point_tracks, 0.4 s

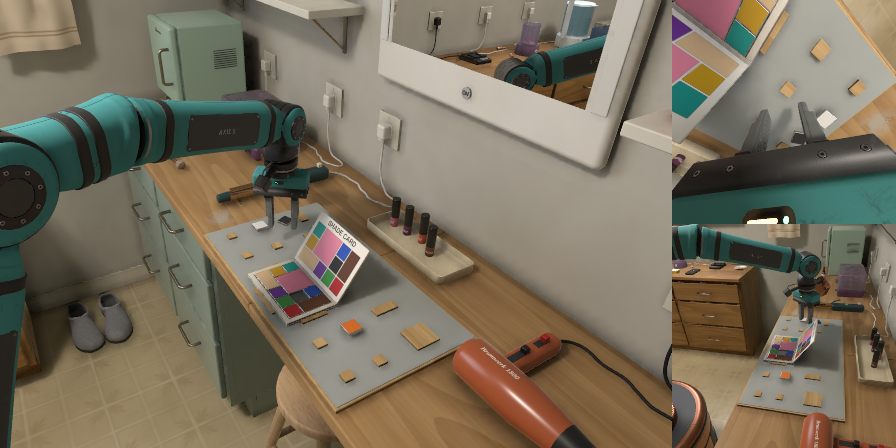R -115 -5 1125, -3 85 53, -99 -8 8, 39. Base. Camera 663, 3 -85 -53
0: (280.3, 170.6, 1.062)
1: (295.3, 221.8, 1.123)
2: (268.2, 219.6, 1.128)
base: (0.000, 0.000, 0.000)

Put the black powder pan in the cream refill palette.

0: (283.9, 159.6, 1.138)
1: (295.4, 210.7, 1.189)
2: (275.0, 203.1, 1.216)
